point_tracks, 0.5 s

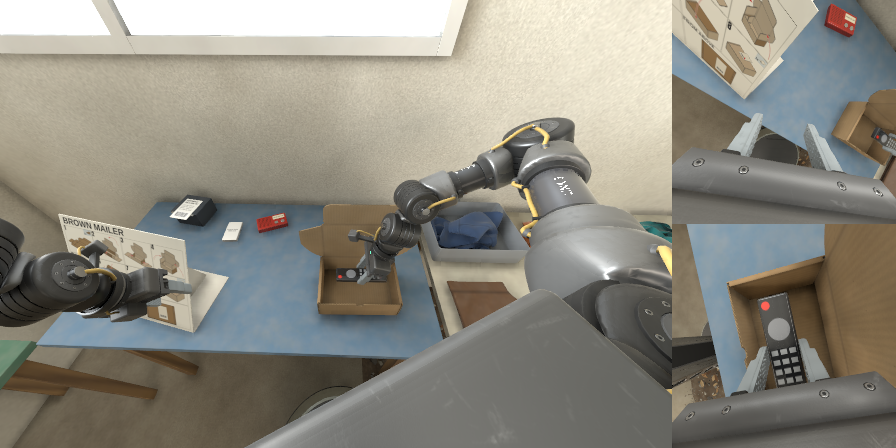R 76 147 668, -34 63 69, 2 -74 68, 41. L -354 152 479, 7 34 94, 93 -37 6, 58. Base. Camera 1521, 0 -68 -74
0: (380.1, 250.2, 0.584)
1: (361.3, 281.6, 0.647)
2: (360.0, 263.5, 0.688)
10: (113.0, 290.8, 0.366)
11: (187.0, 286.8, 0.481)
12: (151.4, 301.2, 0.477)
base: (0.000, 0.000, 0.000)

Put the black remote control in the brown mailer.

0: (380.3, 259.8, 0.622)
1: (362.6, 287.0, 0.688)
2: (361.4, 272.7, 0.722)
10: (112.7, 290.7, 0.367)
11: (186.8, 286.8, 0.482)
12: (151.2, 301.1, 0.477)
